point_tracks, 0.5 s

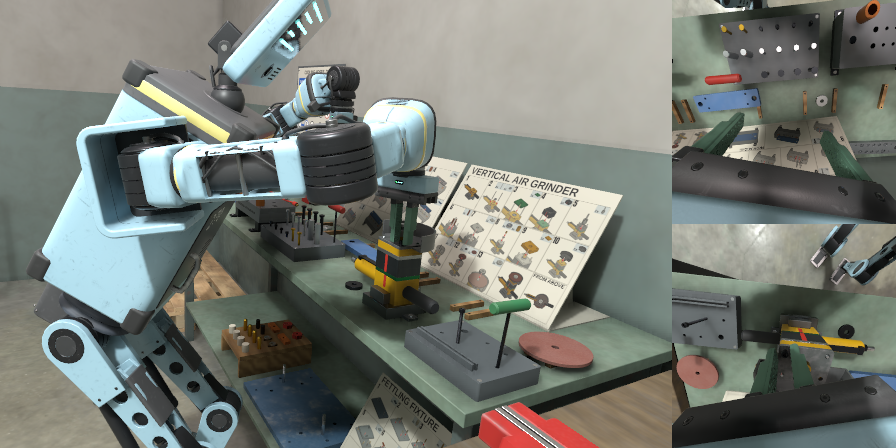R 125 25 958, -6 97 22, -74 -19 65, 19. L 8 -196 1429, -5 97 25, -18 -25 95, 106. Base. Camera 407, 7 -97 -24
0: (406.6, 173.4, 0.932)
1: (409.0, 238.1, 0.946)
2: (392.5, 233.8, 0.971)
10: (340.2, 111.1, 1.400)
11: (334.1, 151.7, 1.489)
12: (342.1, 157.0, 1.369)
base: (0.000, 0.000, 0.000)

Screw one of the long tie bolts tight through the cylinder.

0: (406.7, 173.4, 0.932)
1: (402.8, 237.3, 0.949)
2: (398.3, 234.6, 0.968)
10: (340.1, 111.0, 1.400)
11: (334.0, 151.5, 1.489)
12: (342.0, 156.9, 1.370)
